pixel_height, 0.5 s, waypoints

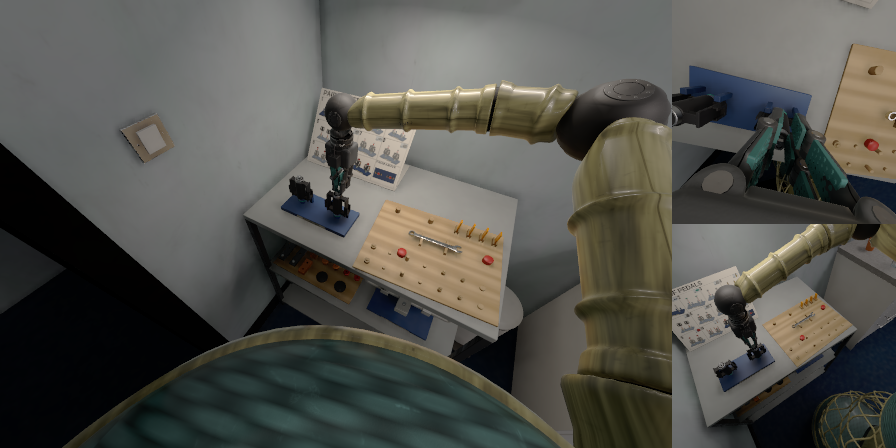R 17 525 611, 1 100 -1, 84 -1 -54, 14. Camera 683, 0 76 64, 100 0 0

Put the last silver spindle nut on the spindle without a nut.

R342184158500543500487
